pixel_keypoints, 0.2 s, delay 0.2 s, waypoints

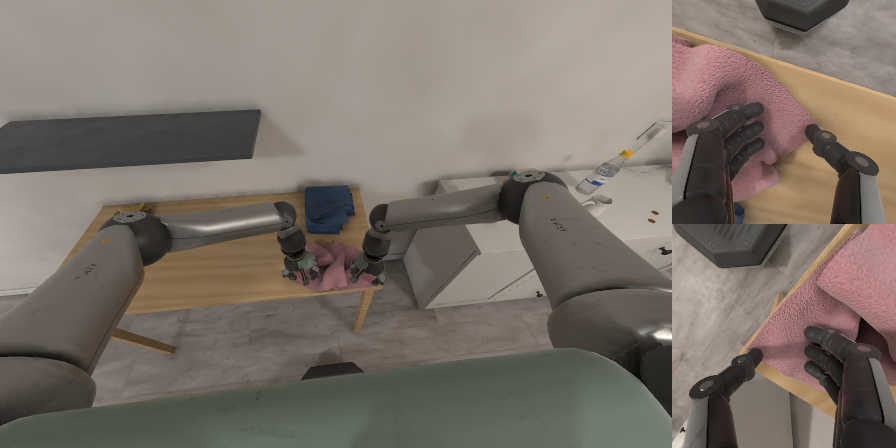R 111 187 801, -1 60 80, -78 -51 37, 47, tips 0 -33 145, 23 31 147, 0 31 147, -23 31 147. L -119 181 806, 2 61 79, -95 25 -17, 46, tips 0 33 145, 23 -31 146, 0 -30 147, -23 -29 146. Base. Head -6 52. Camera 767, 0 -61 -79

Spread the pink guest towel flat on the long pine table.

R534554505537584507523570501t500505500i500496500m500496500r500494500 L461550507458578506473571504t500495500i500504500m500504500r500503501 B500500500 E500499
